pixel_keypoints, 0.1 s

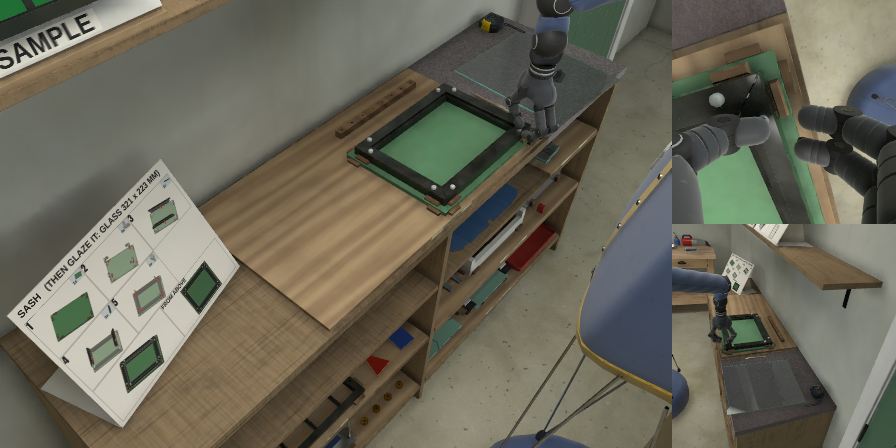R 488 -240 1687, 0 68 73, 46 65 -60, 21, tips 0 -23 162, 15 20 160, -15 20 160. Base. Camera 1124, 0 -69 -73

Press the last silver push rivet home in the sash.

R697284499681335500693350497t500498501i500500500m500499500 B500500500
